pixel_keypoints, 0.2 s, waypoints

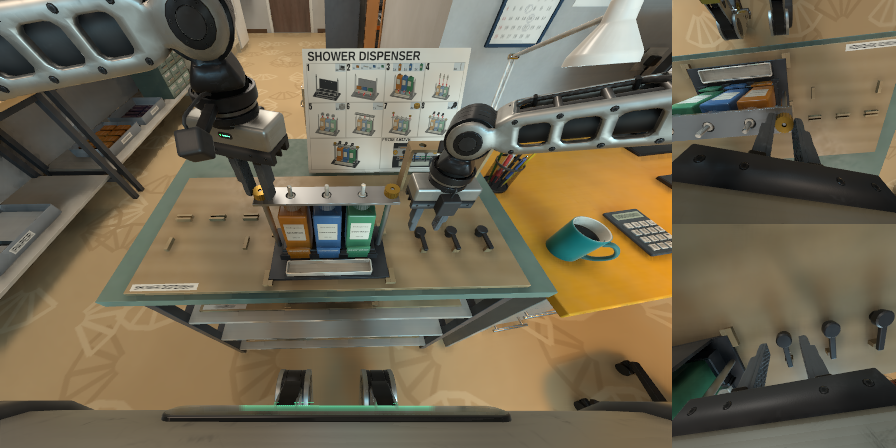R 190 0 481, -1 62 79, 100 -1 2, 42. L -123 -57 362, 0 62 79, -95 -24 19, 24. Base. Head 0 52. Camera 435, 0 -62 -79

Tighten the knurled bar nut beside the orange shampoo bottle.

R609433496573498497601498496 L395336495422437512423457481 B500500500 E501500
